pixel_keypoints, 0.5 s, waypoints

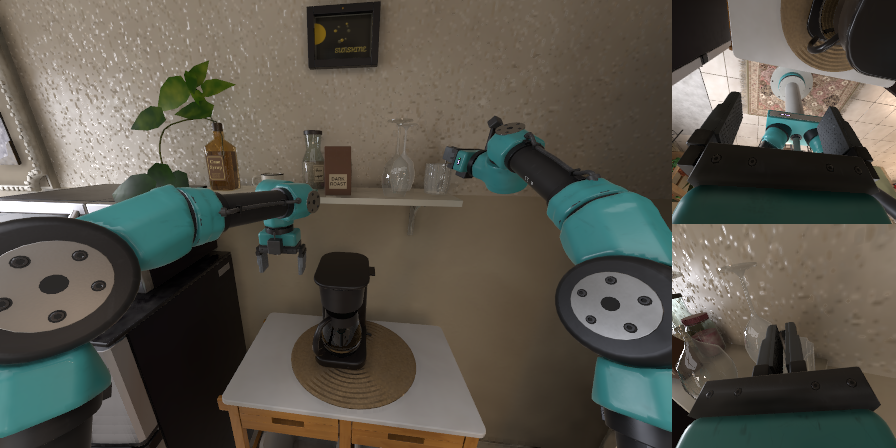R 350 -216 685, -30 -50 81, 95 -9 29, 8. L -142 114 601, 0 95 31, 99 3 -10, 94. Camera 1546, 0 -95 -31

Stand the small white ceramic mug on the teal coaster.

R645410501605394495619394507 L443498500
